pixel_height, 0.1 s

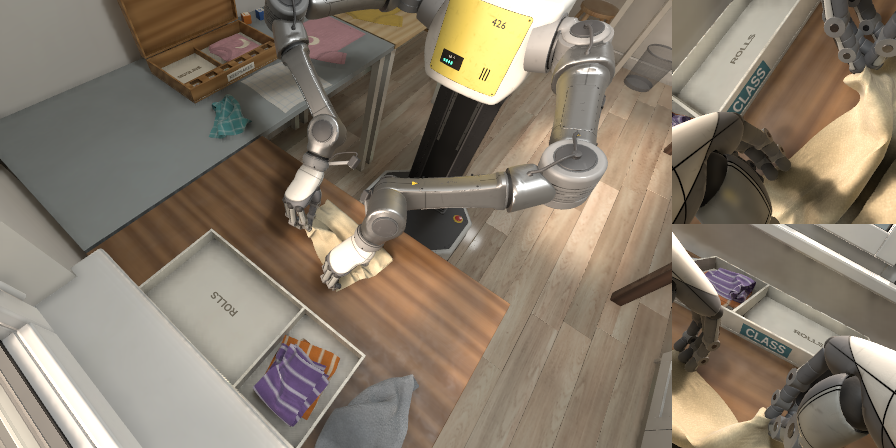R -29 712 479, 9 98 -16, -64 -7 -77, 0, tips 18 48 133, 26 59 136, 7 58 135, -11 52 131. L 78 747 370, 24 96 11, 88 -27 39, 67, tips 12 -9 134, 25 -93 135, 7 -92 135, -11 -93 131. Base. Camera 774, 5 83 56, 100 -6 0

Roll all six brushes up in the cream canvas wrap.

R305224058501500500500t502520491i496485494m500494497r500500500 L348270025500493500501t500499500i499497501m500500500r500500500 B500500500
